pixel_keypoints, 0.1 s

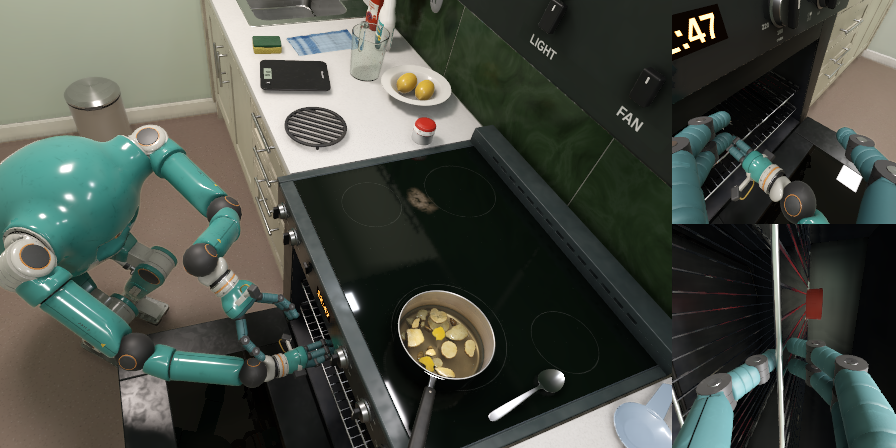R -10 356 1314, 86 -10 50, 29 -70 -65, 5, tips 0 -12 146, 12 11 147, -12 11 147. L -135 245 1052, 66 72 21, -50 64 -59, 104, tips 0 61 146, 12 -60 147, -12 -60 147. Camera 1764, 10 -65 -75

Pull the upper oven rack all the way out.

R457704500494691498497685502t500514494i500490496m500489496 Lt500499500i500500500m500500500
